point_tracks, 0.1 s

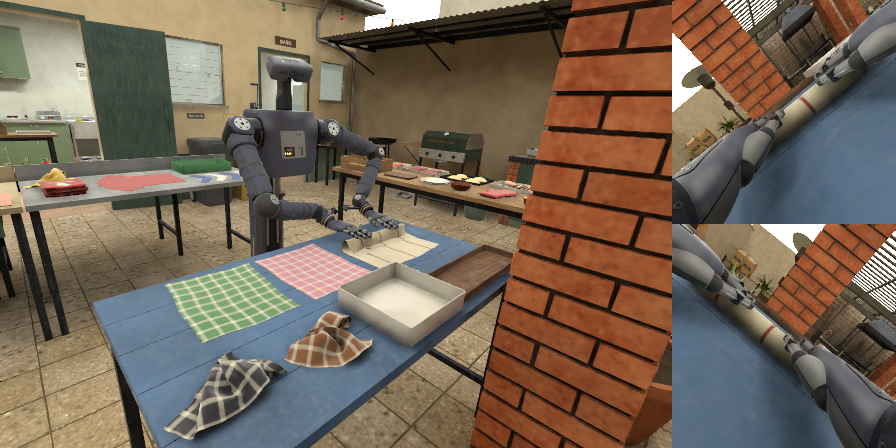R 71 93 1436, 37 93 3, 74 -27 -61, 30, tips 55 104 74, 27 143 97, 4 153 102, -18 145 98, -40 123 85. L 200 57 1554, 23 97 -10, -50 21 84, 30, tips 56 -104 74, 27 -144 97, 4 -153 102, -17 -145 97, -40 -122 86. Base. Camera 529, 4 -95 -32
0: (341.4, 218.5, 1.433)
1: (347.2, 246.2, 1.451)
2: (356.3, 243.5, 1.421)
3: (0.055, 0.104, 0.074)
4: (0.027, 0.143, 0.097)
5: (0.004, 0.153, 0.102)
6: (-0.018, 0.145, 0.098)
7: (-0.040, 0.123, 0.085)
10: (372.1, 210.3, 1.567)
11: (375.2, 236.5, 1.575)
12: (381.8, 234.5, 1.534)
13: (0.056, -0.104, 0.074)
14: (0.027, -0.144, 0.097)
15: (0.004, -0.153, 0.102)
16: (-0.017, -0.145, 0.097)
17: (-0.040, -0.122, 0.086)
base: (0.000, 0.000, 0.000)

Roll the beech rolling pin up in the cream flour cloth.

0: (343.5, 219.9, 1.424)
1: (349.1, 247.7, 1.444)
2: (358.1, 245.3, 1.415)
4: (0.027, 0.140, 0.100)
7: (-0.039, 0.119, 0.089)
10: (374.2, 211.4, 1.558)
11: (377.0, 237.7, 1.568)
12: (383.6, 236.0, 1.527)
14: (0.027, -0.143, 0.096)
15: (0.004, -0.152, 0.102)
17: (-0.040, -0.120, 0.088)
